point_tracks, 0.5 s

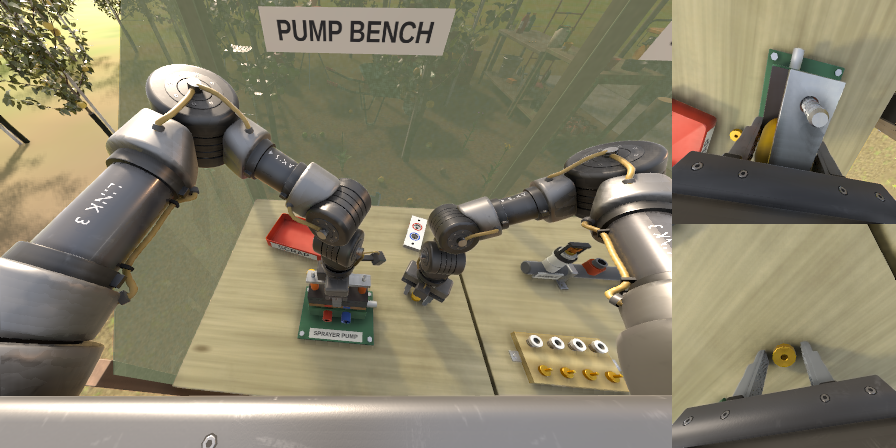R 235 209 654, 0 65 76, 82 43 -37, 46. L 5 166 562, 0 64 76, -9 76 -64, 56. Base. Head 0 50. Camera 648, 0 -64 -77
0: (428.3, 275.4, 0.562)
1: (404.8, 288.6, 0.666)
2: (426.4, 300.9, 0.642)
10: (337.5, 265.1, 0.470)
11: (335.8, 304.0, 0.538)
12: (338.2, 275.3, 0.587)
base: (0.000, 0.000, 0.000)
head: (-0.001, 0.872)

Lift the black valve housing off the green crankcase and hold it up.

0: (428.3, 275.3, 0.562)
1: (404.7, 288.5, 0.666)
2: (426.4, 300.9, 0.642)
10: (337.5, 263.8, 0.473)
11: (336.1, 300.7, 0.543)
12: (338.1, 275.9, 0.585)
base: (0.000, 0.000, 0.001)
